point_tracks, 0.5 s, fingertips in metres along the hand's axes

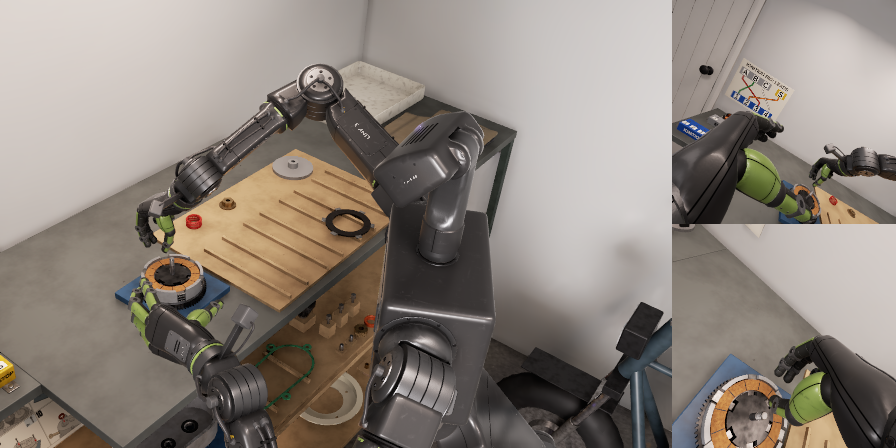R -366 39 1583, -8 81 58, -85 -37 39, 24, tips 15 27 124, 23 66 126, 6 66 126, -10 41 65, -22 40 58. L -240 112 1192, -7 -38 92, 95 26 18, 96, tips 15 12 123, 21 -106 124, 4 -106 125, -13 -107 122, -28 -104 102. Base. Camera 1107, 9 -81 -58
0: (153.6, 193.5, 1.514)
1: (164.8, 246.2, 1.575)
2: (148.6, 238.1, 1.592)
3 thumb: (0.015, 0.027, 0.124)
4 index: (0.023, 0.066, 0.126)
5 middle: (0.006, 0.066, 0.126)
6 ring: (-0.010, 0.041, 0.065)
7 little: (-0.022, 0.040, 0.058)
10: (169.7, 335.1, 1.081)
11: (216.3, 304.6, 1.202)
12: (142.4, 286.0, 1.181)
13 thumb: (0.015, 0.012, 0.123)
14 index: (0.021, -0.106, 0.124)
15 middle: (0.004, -0.106, 0.125)
16 ring: (-0.013, -0.107, 0.122)
17 little: (-0.028, -0.104, 0.102)
base: (0.000, 0.000, 0.000)

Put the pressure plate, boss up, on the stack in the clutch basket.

0: (156.8, 191.2, 1.516)
1: (170.7, 245.4, 1.576)
2: (147.0, 232.9, 1.600)
3 thumb: (0.015, 0.016, 0.124)
4 index: (0.023, 0.078, 0.126)
5 middle: (0.007, 0.078, 0.126)
6 ring: (-0.010, 0.040, 0.066)
7 little: (-0.021, 0.039, 0.059)
10: (169.4, 335.2, 1.081)
11: (216.0, 304.7, 1.202)
12: (142.1, 286.1, 1.181)
